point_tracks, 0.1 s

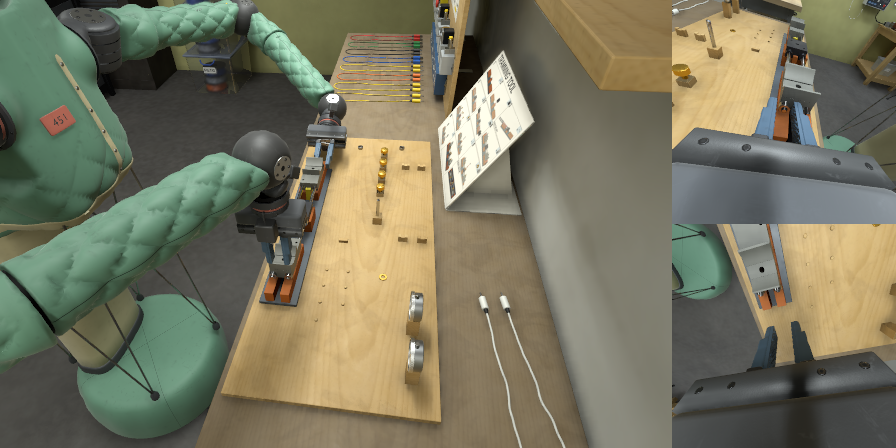R -105 59 770, 3 74 67, 99 7 -12, 21. L -39 -171 1171, -13 86 -49, -99 -8 12, 21. Base. Camera 720, -3 -74 -67
0: (268.9, 204.5, 0.690)
1: (267.0, 254.2, 0.773)
2: (288.8, 256.0, 0.768)
10: (327.2, 129.4, 1.230)
11: (313.9, 161.3, 1.174)
12: (328.4, 162.3, 1.168)
base: (0.000, 0.000, 0.000)

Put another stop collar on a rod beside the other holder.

0: (269.0, 204.6, 0.690)
1: (267.1, 254.4, 0.773)
2: (288.9, 256.1, 0.767)
10: (327.5, 125.4, 1.230)
11: (314.2, 157.1, 1.174)
12: (328.7, 158.0, 1.169)
